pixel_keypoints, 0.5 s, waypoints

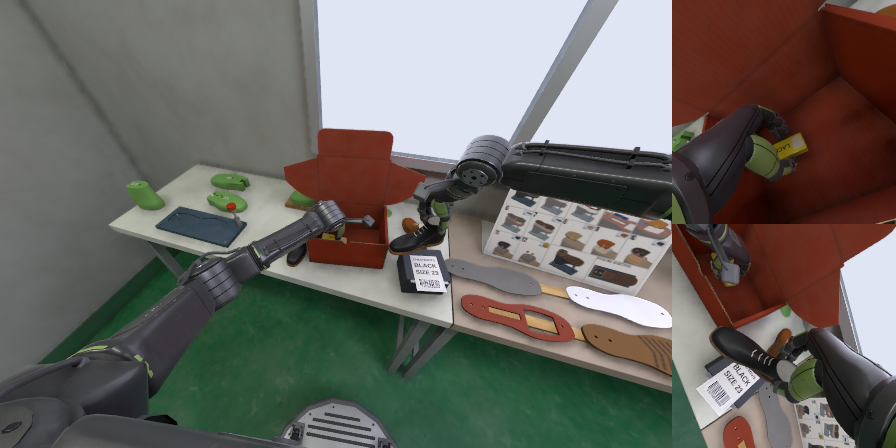R 248 2 563, 25 78 57, -27 -51 82, 27, tips 15 24 124, 24 67 125, 6 66 125, -10 43 56, -22 42 51. L 9 47 773, 0 71 70, -10 70 -71, 36, tips 15 -21 124, 24 -72 125, 6 -72 124, -10 -43 56, -22 -42 51. Base. Camera 608, 0 -71 -70

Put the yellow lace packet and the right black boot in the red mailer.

R597437500601504511593495489t502525493i498487496m499488495r500500500l500500500 L502476489501527485502505495t500505500i500495500m500495501r500501506l500502507
